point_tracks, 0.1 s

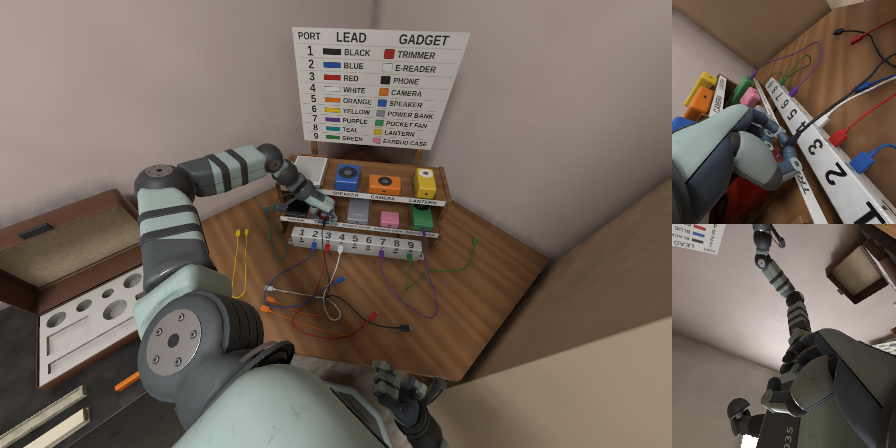R 110 249 388, 7 -72 -69, -88 -38 30, 14, tips 15 21 91, 14 58 92, 6 36 62, -9 34 55. L -33 -4 736, 7 68 73, -99 -7 15, 0, tips 15 -30 90, 16 -46 92, 5 -37 53, -9 -36 47. Base. Head 40 49. Camera 1468, 0 -65 -76
0: (385.5, 390.3, 0.470)
1: (411.4, 379.4, 0.383)
2: (391.8, 367.8, 0.393)
3: (0.015, 0.021, 0.091)
4: (0.014, 0.058, 0.092)
5: (0.006, 0.036, 0.062)
6: (-0.009, 0.034, 0.055)
10: (320.2, 192.3, 0.648)
11: (321.4, 221.6, 0.738)
12: (327.6, 222.0, 0.735)
13: (0.015, -0.030, 0.090)
14: (0.016, -0.046, 0.092)
15: (0.005, -0.037, 0.053)
16: (-0.009, -0.036, 0.047)
base: (0.000, 0.000, 0.000)
head: (0.699, 0.862)

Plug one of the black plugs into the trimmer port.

0: (385.5, 390.2, 0.470)
1: (411.5, 379.3, 0.383)
2: (391.8, 367.6, 0.393)
3: (0.015, 0.020, 0.091)
4: (0.014, 0.057, 0.092)
5: (0.006, 0.037, 0.062)
6: (-0.009, 0.034, 0.054)
10: (320.3, 192.1, 0.649)
11: (321.4, 221.3, 0.738)
12: (327.7, 221.8, 0.735)
13: (0.017, -0.046, 0.080)
14: (0.019, -0.032, 0.081)
head: (0.697, 0.862)
